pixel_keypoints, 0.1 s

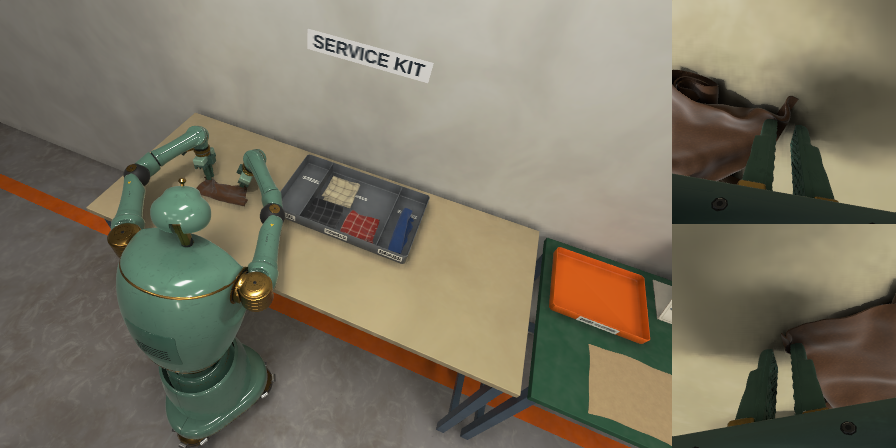R -417 -184 1730, -43 38 82, -23 83 -50, 14. L -571 -218 1745, 2 72 69, 23 -68 70, 14. Base. Camera 1287, 7 -62 -78

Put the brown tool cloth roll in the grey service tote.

R414417502409429504406442501 L368392500378420505372430500 B500500500
